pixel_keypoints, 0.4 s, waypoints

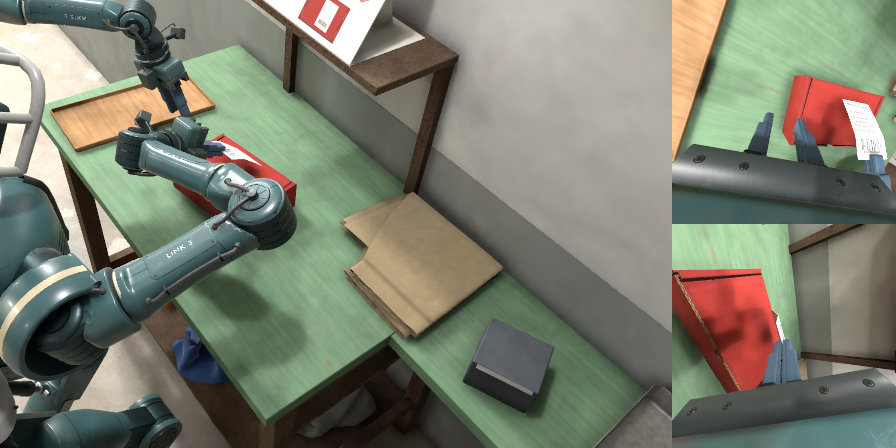R -237 -149 1232, 51 -11 86, 42 -84 -35, 0. L -340 -249 1333, 20 70 69, 75 34 -56, 30. Base. Camera 1780, 11 -68 -72

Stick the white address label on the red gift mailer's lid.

R337421530377421528381405525 L359275490380354495364342492 B500500500
